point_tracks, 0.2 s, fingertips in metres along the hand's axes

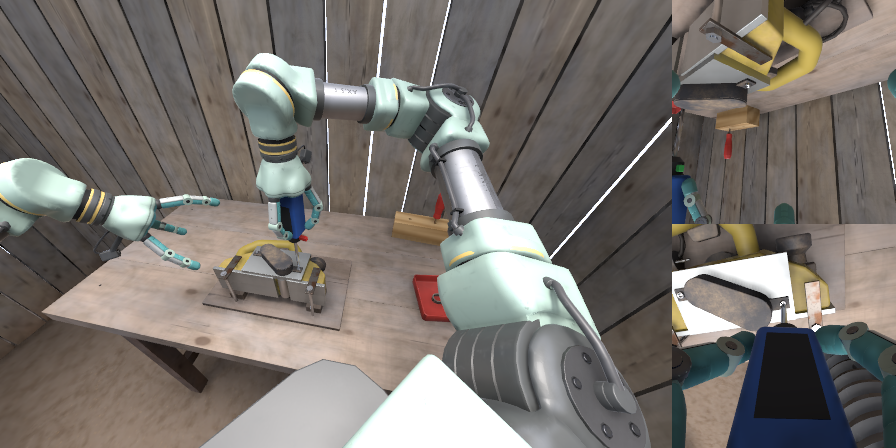R -91 4 462, 1 78 62, 64 47 -60, 40, tips 0 -28 146, 29 15 146, -18 15 145. L -321 19 512, 56 28 78, -81 -1 58, 142, tips 0 82 147, 71 -41 146, -71 -41 146. Base. Head -38 38. Camera 558, 0 -78 -62
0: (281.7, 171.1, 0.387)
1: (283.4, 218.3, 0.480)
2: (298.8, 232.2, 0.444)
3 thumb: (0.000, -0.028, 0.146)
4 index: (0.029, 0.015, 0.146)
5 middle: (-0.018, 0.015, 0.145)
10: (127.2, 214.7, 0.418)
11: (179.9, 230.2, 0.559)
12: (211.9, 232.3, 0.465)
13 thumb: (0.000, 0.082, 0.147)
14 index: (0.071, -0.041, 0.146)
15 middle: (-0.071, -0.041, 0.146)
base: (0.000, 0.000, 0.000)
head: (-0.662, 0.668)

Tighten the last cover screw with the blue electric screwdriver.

0: (290.3, 152.2, 0.378)
1: (292.4, 205.5, 0.467)
2: (304.4, 215.5, 0.439)
3 thumb: (0.000, 0.002, 0.130)
4 index: (-0.010, -0.007, 0.122)
5 middle: (0.011, -0.006, 0.122)
10: (126.7, 214.8, 0.416)
11: (179.7, 230.2, 0.557)
12: (211.8, 232.5, 0.463)
13 thumb: (0.000, 0.082, 0.146)
